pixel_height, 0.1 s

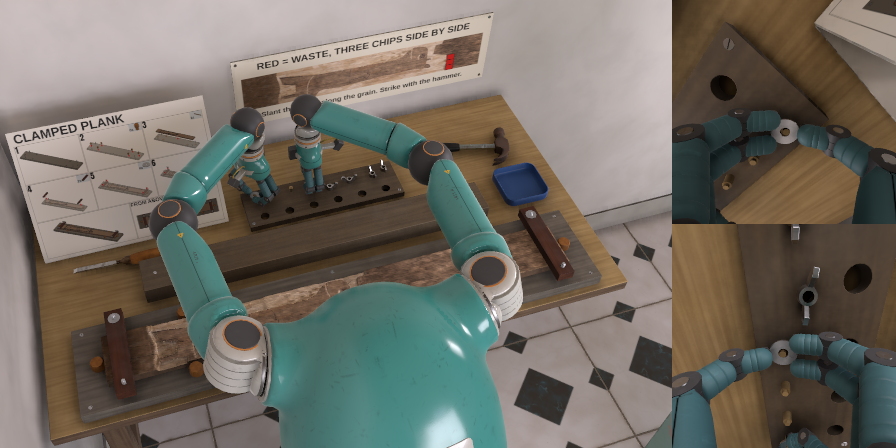R -58 1378 1276, 1 100 0, 30 0 -96, 13, tips 0 -18 130, 12 12 131, -12 12 131. L -187 1381 1235, -1 100 0, -84 0 54, 14, tips 0 19 129, 12 -11 130, -12 -13 130. Base. Camera 1376, 0 77 64, 100 0 0

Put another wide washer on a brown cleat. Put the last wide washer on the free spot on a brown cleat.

R309182000500500500487t500505498i500496498m500496498 L254196000500500500495t500497499i500500499m500501499 B500500500
